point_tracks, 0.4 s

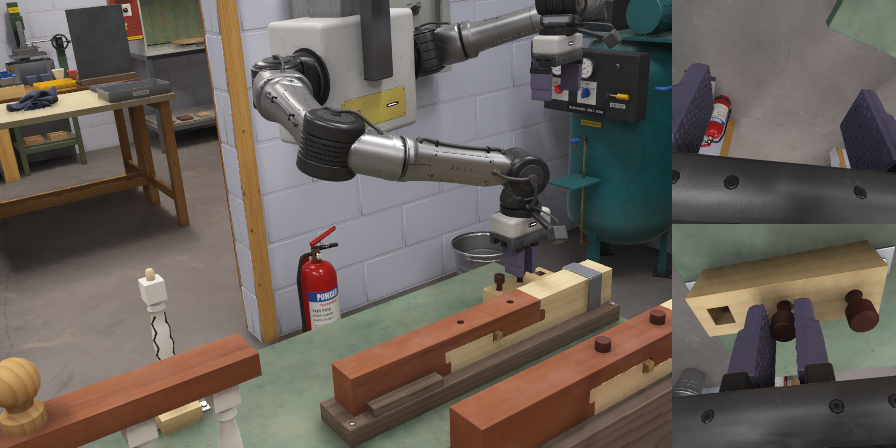R 326 74 1241, 8 93 35, -85 25 -47, 17. L 423 -259 1346, 8 93 35, -72 30 -62, 94. Base. Camera 609, -8 -93 -35
0: (519.8, 201.0, 1.198)
1: (526.8, 261.9, 1.250)
2: (511.5, 267.9, 1.232)
10: (557.3, 23.4, 1.303)
11: (539.2, 93.4, 1.310)
12: (570.6, 82.7, 1.381)
base: (0.000, 0.000, 0.000)

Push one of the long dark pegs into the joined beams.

0: (519.8, 198.2, 1.197)
1: (523.3, 260.7, 1.244)
2: (515.1, 263.9, 1.234)
